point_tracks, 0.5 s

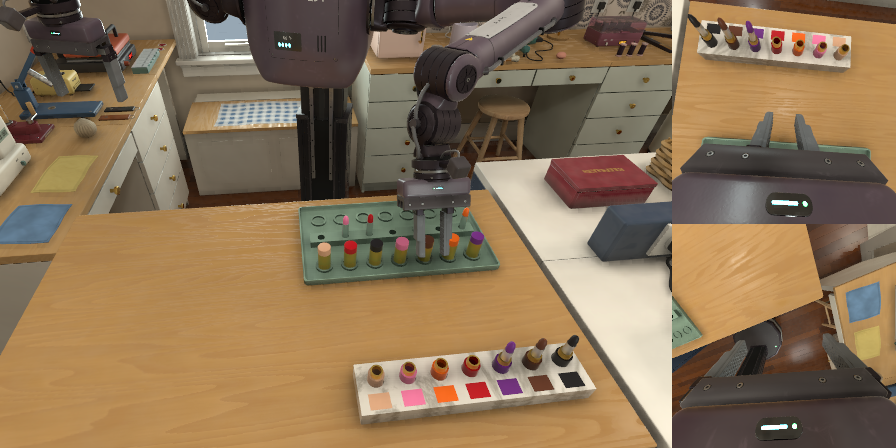R -448 -243 744, -1 75 66, -98 -13 13, 110. L 165 42 696, 4 98 22, -99 7 -10, 31. Base. Camera 1500, 1 -75 -66
0: (61.0, 19.0, 0.664)
1: (122.3, 93.1, 0.736)
2: (57.6, 87.0, 0.752)
10: (432.1, 177.3, 0.670)
11: (417.0, 248.6, 0.694)
12: (445.9, 246.4, 0.699)
base: (0.000, 0.000, 0.000)

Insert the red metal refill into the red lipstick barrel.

0: (61.0, 19.1, 0.664)
1: (122.3, 93.2, 0.736)
2: (57.6, 87.1, 0.752)
10: (386.6, 152.3, 0.761)
11: (374.6, 216.0, 0.785)
12: (400.4, 214.3, 0.790)
